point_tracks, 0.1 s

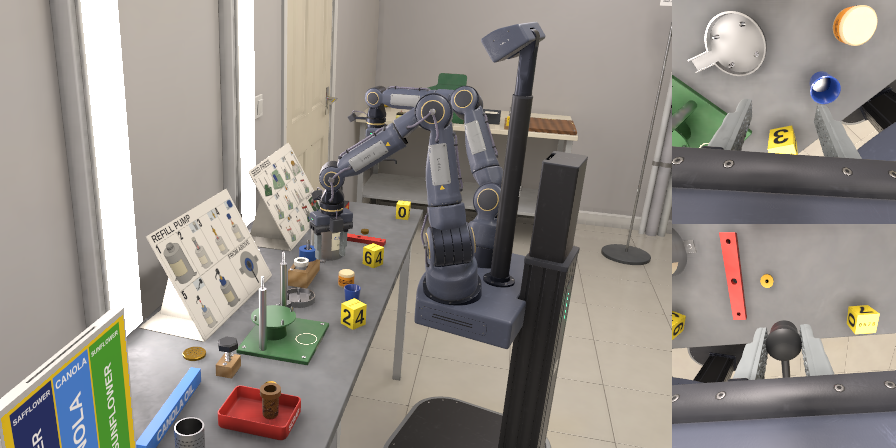R 133 -226 2360, -3 94 35, 24 -33 91, 31. L -16 80 1861, -3 94 34, 91 -11 39, 62. Base. Camera 1667, 3 -93 -35
0: (374.5, 125.5, 2.318)
1: (371.3, 160.8, 2.337)
2: (374.1, 157.3, 2.383)
10: (330.6, 211.1, 1.820)
11: (342.8, 249.9, 1.877)
12: (315.8, 253.7, 1.846)
base: (0.000, 0.000, 0.000)

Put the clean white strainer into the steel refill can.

0: (374.4, 125.5, 2.318)
1: (372.1, 159.8, 2.351)
2: (373.2, 158.4, 2.369)
10: (321.4, 205.0, 1.867)
11: (333.6, 242.9, 1.925)
12: (307.2, 246.6, 1.893)
